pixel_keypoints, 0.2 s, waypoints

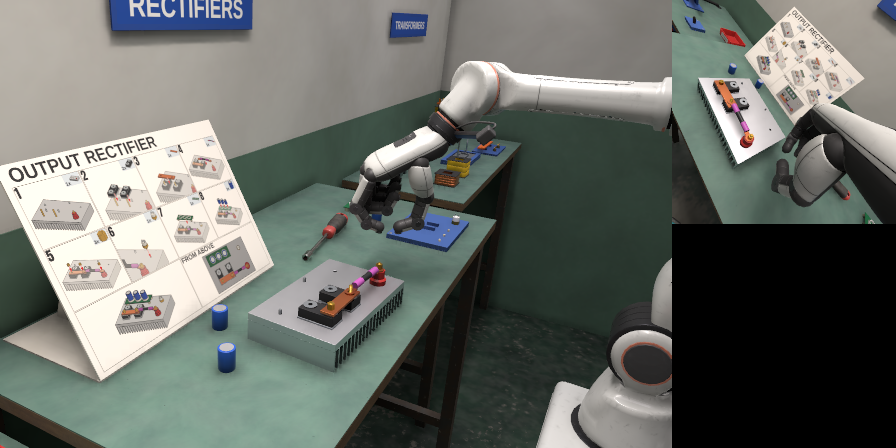R 93 16 1003, -6 93 36, -100 -5 -5, 3, tips 24 49 155, 25 85 157, 9 62 105, -14 57 94, -30 55 85. Base. Camera 476, 6 -93 -36

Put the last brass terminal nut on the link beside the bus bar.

R563404551564497548549496549t500500500i500500500m500500500r500500500l500500500 B500500500
